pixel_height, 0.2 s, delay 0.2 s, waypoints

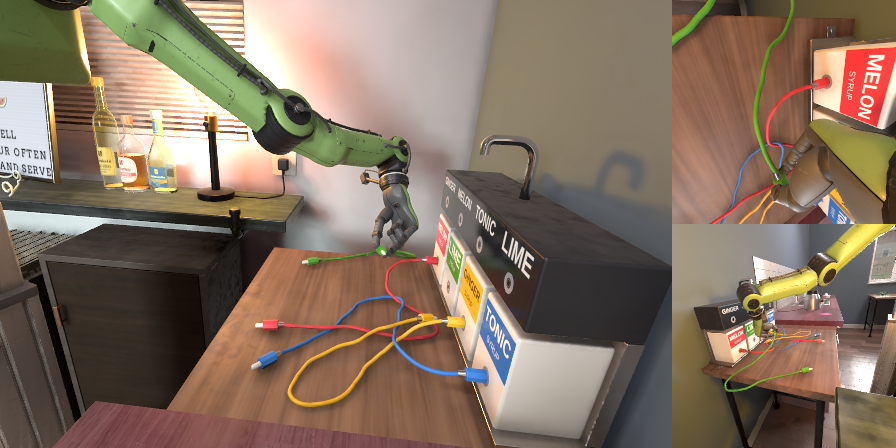R 109 283 654, -48 48 -73, 73 68 -4, 5, tips 15 33 124, 16 61 125, 7 45 62, -10 43 56. Base. Camera 393, 2 34 94, 100 -5 0

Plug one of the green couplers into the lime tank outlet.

R385242124497475512495t501513496i502485495m500500500r500499501 B500500500
